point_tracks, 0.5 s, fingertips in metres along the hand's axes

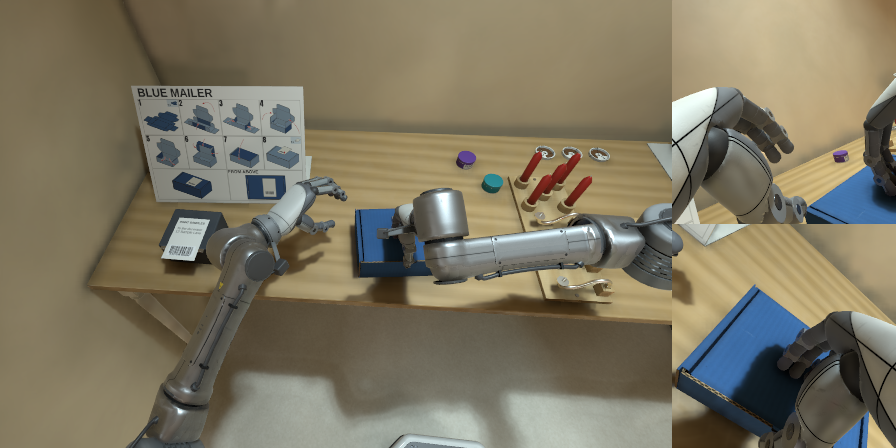R 145 51 760, 2 70 72, -3 -72 70, 67, tips 12 10 134, 25 93 135, 7 93 135, -12 94 132. L -3 -30 740, 68 9 73, -29 95 14, 45, tips 14 -20 134, 25 -81 135, 6 -81 136, -11 -82 132. Base. Camera 743, -1 -59 -81
0: (408.7, 206.4, 0.674)
1: (404.6, 262.0, 0.730)
2: (398.2, 231.8, 0.791)
3 thumb: (0.012, 0.010, 0.134)
4 index: (0.025, 0.093, 0.135)
5 middle: (0.007, 0.093, 0.135)
6 ring: (-0.012, 0.094, 0.132)
10: (290.2, 201.3, 0.652)
11: (329.2, 223.5, 0.744)
12: (337.9, 194.5, 0.735)
13 thumb: (0.014, -0.020, 0.134)
14 index: (0.025, -0.081, 0.135)
15 middle: (0.006, -0.081, 0.136)
16 ring: (-0.011, -0.082, 0.132)
base: (0.000, 0.000, 0.000)

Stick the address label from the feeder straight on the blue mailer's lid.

0: (424.8, 185.0, 0.648)
1: (426.1, 239.2, 0.712)
2: (412.5, 218.9, 0.755)
3 thumb: (0.014, 0.027, 0.133)
4 index: (0.025, 0.079, 0.135)
5 middle: (0.006, 0.082, 0.135)
6 ring: (-0.012, 0.081, 0.132)
10: (240.0, 221.2, 0.596)
11: (284.2, 231.4, 0.700)
12: (288.9, 207.8, 0.691)
13 thumb: (0.015, -0.027, 0.134)
14 index: (0.025, -0.073, 0.136)
15 middle: (0.006, -0.073, 0.135)
16 ring: (-0.011, -0.073, 0.132)
